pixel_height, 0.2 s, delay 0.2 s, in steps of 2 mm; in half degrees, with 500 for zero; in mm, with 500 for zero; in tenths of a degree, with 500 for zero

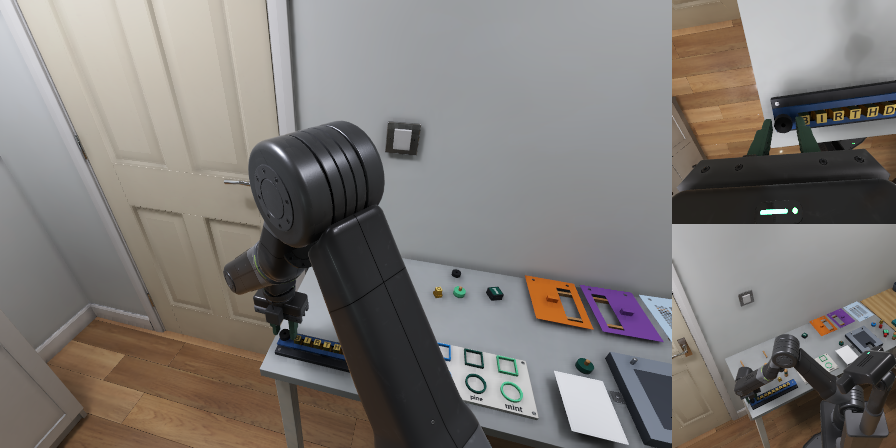R -119 653 501, 0 100 0, 95 0 -31, 33. Base. Camera 1506, 0 57 82, 100 0 0

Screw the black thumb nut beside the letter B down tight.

R284330427500487500467
